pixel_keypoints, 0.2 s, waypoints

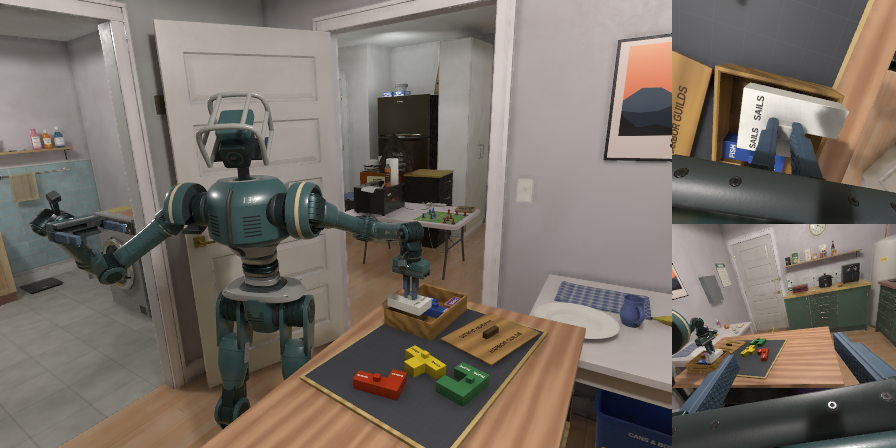R -587 24 1002, 91 13 -40, -42 23 -88, 110. L 238 226 1287, 4 96 27, -75 -14 64, 16. Base. Camera 685, -5 -96 -26

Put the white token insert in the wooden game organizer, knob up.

R234503500 L573555501569605499577608504 B500500500
